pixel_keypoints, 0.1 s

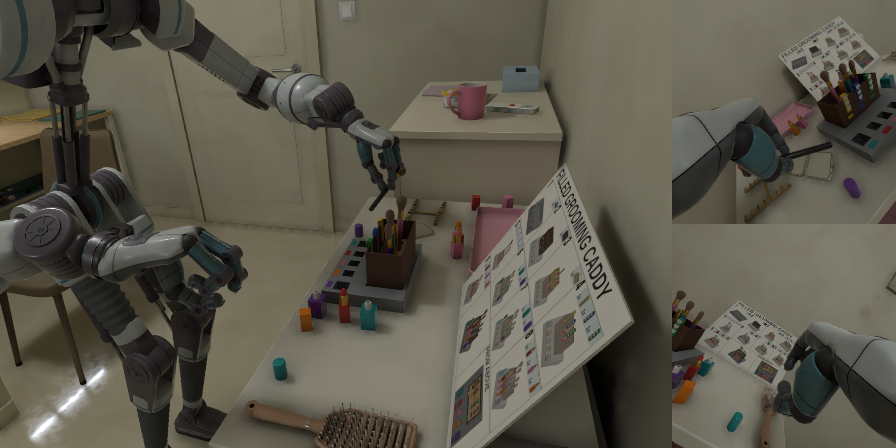R -150 106 646, 70 69 17, 68 -57 -47, 10, tips 24 37 134, 26 80 135, 9 54 93. L 126 -101 1121, 27 94 20, -74 7 67, 0, tips 22 -43 153, 24 -70 155, 9 -55 81. Base. Camera 528, -7 -90 -44

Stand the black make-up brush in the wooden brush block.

R329524500386620502400602499t500499500m500500500 L537357478547430483553429481t501491497i501508497m500499498 B500500500
